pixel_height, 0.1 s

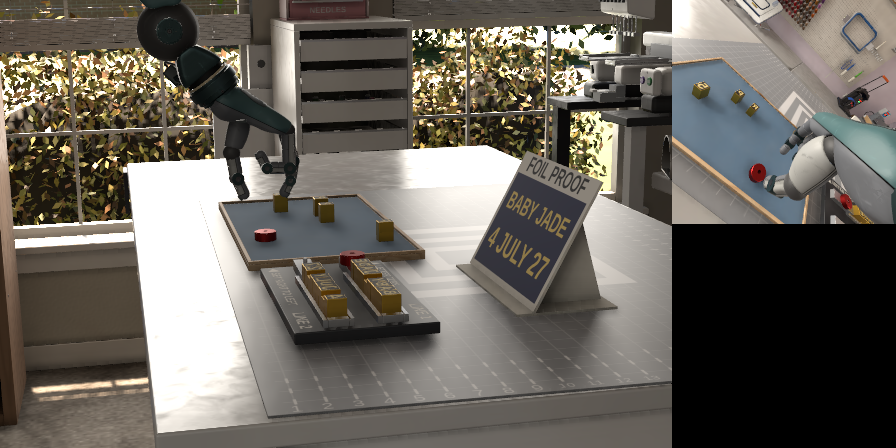R -98 268 1428, 0 100 0, 98 0 19, 23, tips 15 20 124, 15 74 125, 6 43 74. Base. Camera 348, 0 22 98, 100 2 0

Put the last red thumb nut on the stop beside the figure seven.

R264198066500500500499t500500500i500500500m500500500 B500500500
